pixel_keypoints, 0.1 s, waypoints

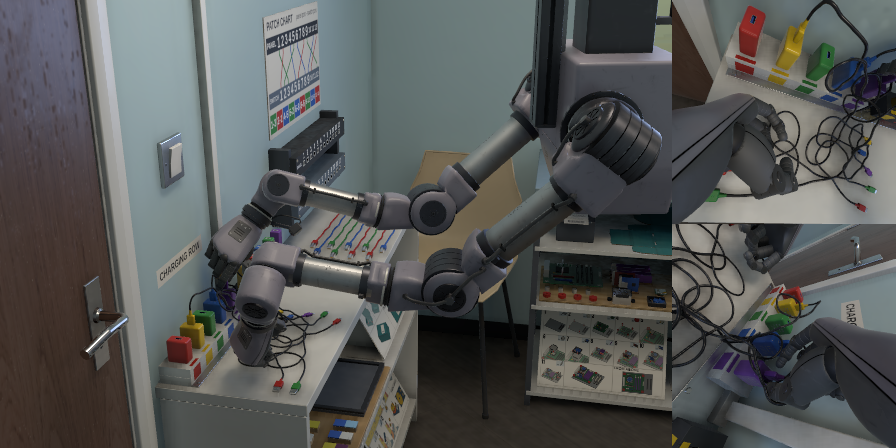R -238 116 1707, -46 72 52, -36 38 -85, 7, tips 21 28 125, 22 66 125, 5 34 76, -11 32 67, -26 33 61. L -127 222 1562, 43 24 87, 74 -65 -19, 12, tips 15 -27 108, 23 -65 110, 5 -44 74, -11 -40 66, -27 -38 59. Base. Camera 785, -3 -94 -34

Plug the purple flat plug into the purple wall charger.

R413508493394566495386576492t501499499i500500500m500500501r500499501l500499501 L399659500440662500426680501t500500500i500500500m500500500r500500500l500500500 B500500500
